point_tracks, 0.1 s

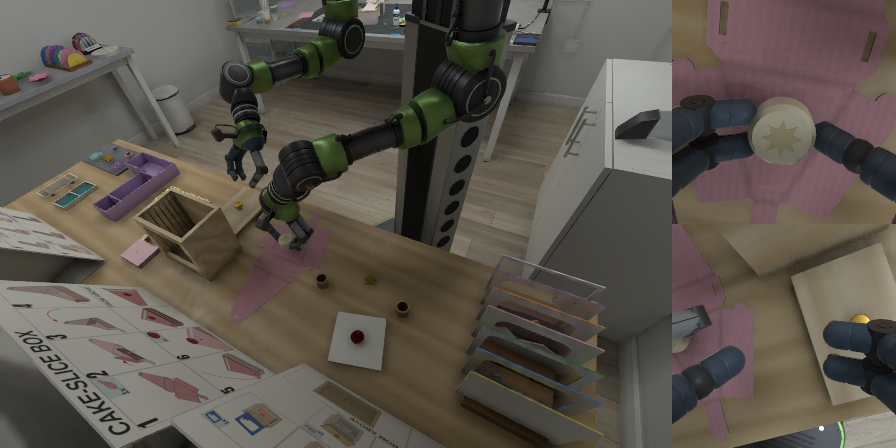R -225 -100 750, -17 92 36, -71 -37 60, 46, tips 0 -32 130, 12 31 131, -12 31 131. L -119 47 734, 4 77 64, -90 -25 36, 31, tips 0 24 129, 12 -24 130, -12 -23 130. Base. Camera 593, -10 -67 -74
0: (247.9, 133.4, 0.707)
1: (251.6, 186.8, 0.730)
2: (237.6, 179.1, 0.770)
3: (0.000, -0.032, 0.130)
4: (0.012, 0.031, 0.131)
5: (-0.012, 0.031, 0.131)
10: (278.4, 202.0, 0.657)
11: (277.4, 239.3, 0.743)
12: (294.9, 245.1, 0.725)
13: (0.000, 0.024, 0.129)
14: (0.012, -0.024, 0.130)
15: (-0.012, -0.023, 0.130)
base: (0.000, 0.000, 0.000)

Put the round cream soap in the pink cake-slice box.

0: (247.6, 133.9, 0.708)
1: (251.3, 187.2, 0.730)
2: (237.2, 179.5, 0.770)
10: (278.1, 202.4, 0.657)
11: (279.6, 240.6, 0.740)
12: (292.0, 244.6, 0.727)
13: (0.000, 0.020, 0.127)
14: (0.012, -0.019, 0.129)
15: (-0.012, -0.020, 0.129)
